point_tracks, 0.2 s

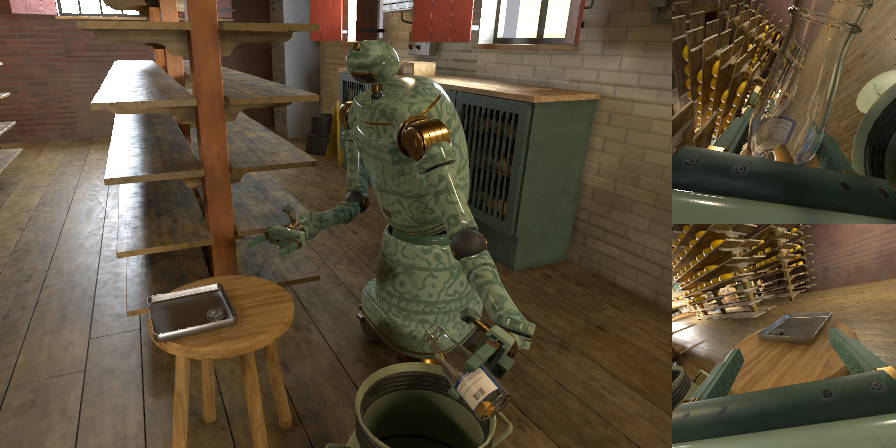R -206 71 1430, -53 30 -79, -85 -19 50, 110. L 237 286 892, -69 27 -67, -24 80 56, 71. Camera 1180, 0 -93 -36
0: (290.1, 234.1, 1.525)
1: (283.0, 251.9, 1.398)
2: (249.0, 242.5, 1.463)
10: (493.4, 348.6, 0.973)
11: (454.0, 392.3, 0.917)
12: (473.0, 361.8, 0.866)

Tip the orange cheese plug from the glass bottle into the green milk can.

0: (290.1, 234.0, 1.525)
1: (282.9, 251.8, 1.398)
2: (249.0, 242.4, 1.463)
10: (495.8, 351.3, 0.970)
11: (458.5, 393.9, 0.909)
12: (475.5, 366.3, 0.866)
